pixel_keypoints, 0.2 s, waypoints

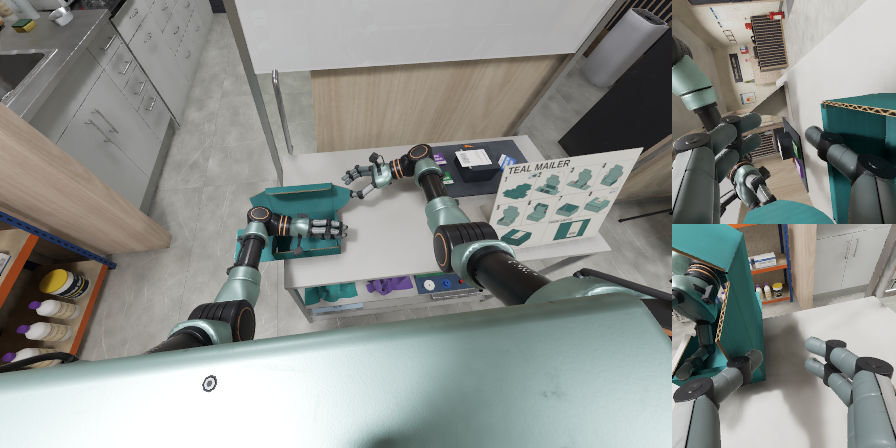R 39 -122 791, -88 25 40, 2 -83 56, 41, tips 0 -30 146, 12 29 146, -12 28 146. L 11 28 731, 98 14 14, -18 31 93, 43, tips 0 30 145, 12 -30 147, -12 -30 147. Base. Head -7 60. Camera 755, 0 -50 -87

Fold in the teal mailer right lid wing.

R546431485510462480510437488t500500499i500500500m500500500 L462506513499522531505509495t500529500i500500500m500500500 B500499500
